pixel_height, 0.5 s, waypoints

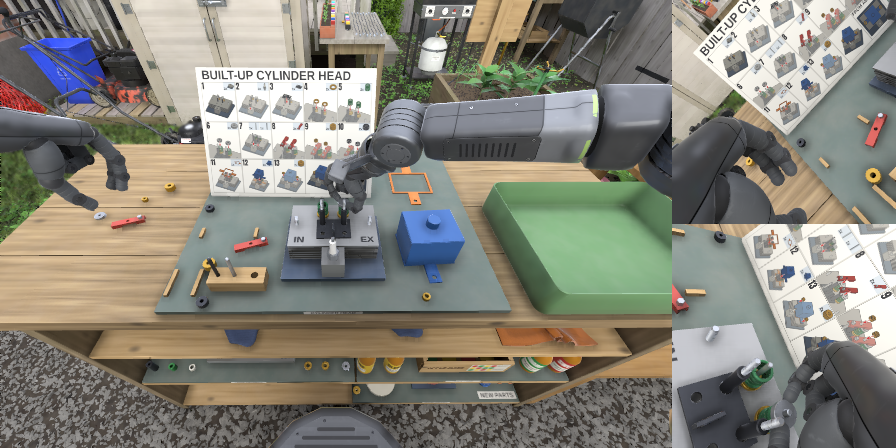R 17 397 424, 2 100 -2, -64 3 77, 9, tips 18 30 107, 18 64 107, 6 45 63, -10 43 56, -22 41 51. L -332 254 301, 0 100 0, -26 0 -97, 28, tips 15 -25 124, 24 -69 125, 7 -68 125, -10 -40 66, -21 -39 59. Base. Head 0 45. Camera 495, 0 73 68, 100 0 0

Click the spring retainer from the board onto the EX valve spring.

R343203103500500500491t503529481i505472481m500500500r500500500l500500500 L101190243500500500501t500501501i500500500m500500500r500500500l500500499 B500500500
